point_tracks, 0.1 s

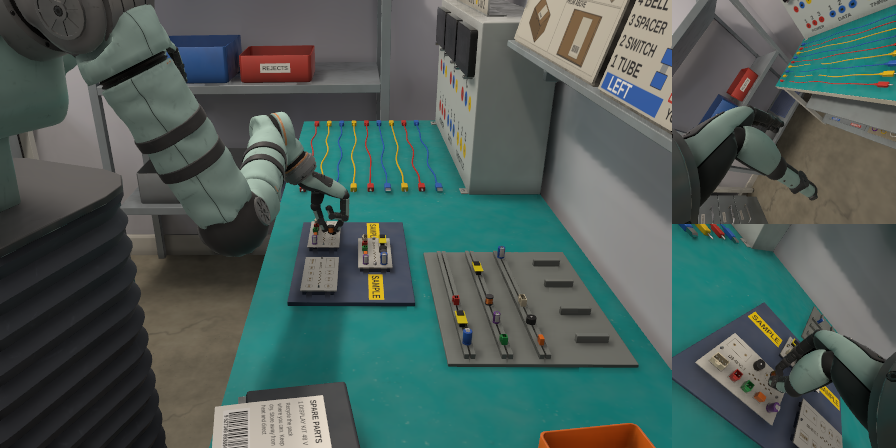R -8 4 1105, 2 91 42, 100 0 -4, 2, tips 13 28 104, 13 49 105, 5 37 60. L -356 -301 1275, 1 91 42, -38 39 -84, 81, tips 13 10 103, 18 -89 104, 3 -89 105. Base. Camera 511, -2 -91 -42
0: (328.9, 163.7, 1.055)
1: (324.4, 225.4, 1.106)
2: (336.5, 225.3, 1.105)
3: (0.013, 0.028, 0.104)
4: (0.013, 0.049, 0.105)
5: (0.005, 0.037, 0.060)
10: (160.0, 22.3, 1.225)
11: (152.6, 86.1, 1.233)
12: (181.8, 77.0, 1.317)
13: (0.013, 0.010, 0.103)
14: (0.018, -0.089, 0.104)
15: (0.003, -0.089, 0.105)
base: (0.000, 0.000, 0.000)

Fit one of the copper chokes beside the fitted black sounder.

0: (329.8, 164.2, 1.055)
1: (325.8, 225.9, 1.106)
2: (336.6, 225.8, 1.105)
3: (0.013, 0.030, 0.104)
4: (0.014, 0.048, 0.106)
5: (0.005, 0.037, 0.061)
10: (159.9, 22.3, 1.225)
11: (152.5, 86.2, 1.233)
12: (181.7, 77.0, 1.317)
